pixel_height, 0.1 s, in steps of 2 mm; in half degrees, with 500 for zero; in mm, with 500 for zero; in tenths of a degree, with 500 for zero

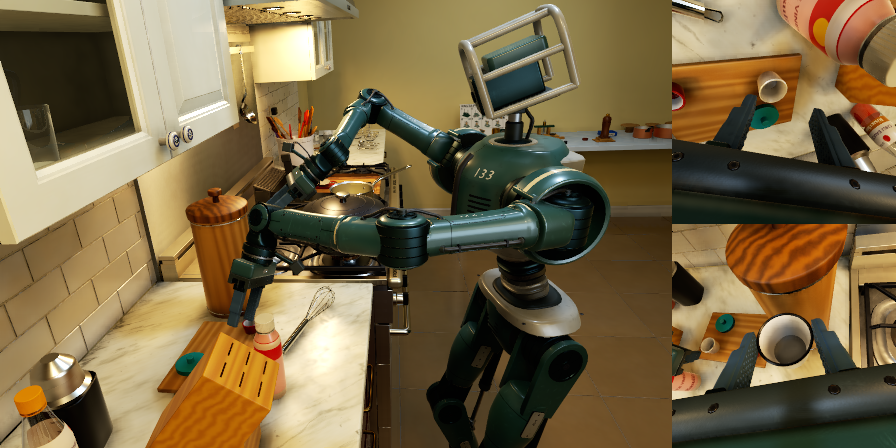R -184 377 1057, -79 59 -16, -17 4 98, 57. L -223 514 783, -31 90 -31, -27 -40 -88, 57. Base. Camera 1565, -2 38 93, 100 6 0

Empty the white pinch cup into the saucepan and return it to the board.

R272219585498499499495 L246312530501531480500 B500500500
